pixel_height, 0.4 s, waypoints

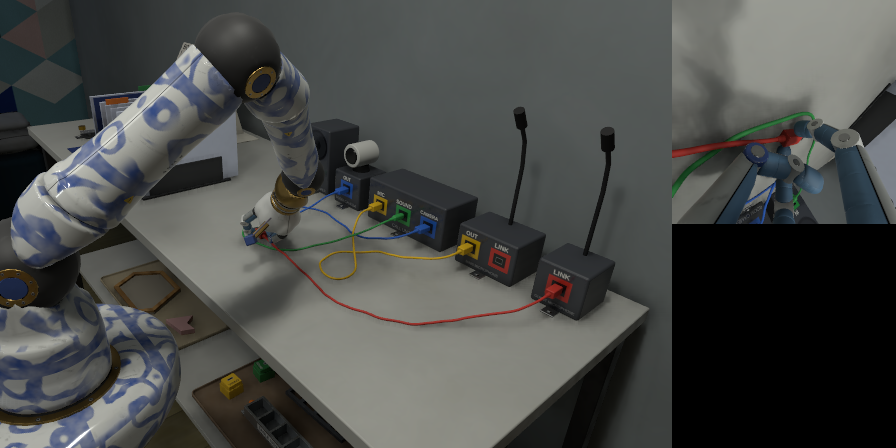R -132 503 973, -35 76 55, -41 -65 64, 31, tips 0 29 103, 18 11 146, -18 10 146. Base. Camera 513, 2 44 90, 100 -4 0

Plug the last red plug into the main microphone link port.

R263234010500500500477t500500499i481489491m519489491 B500500500
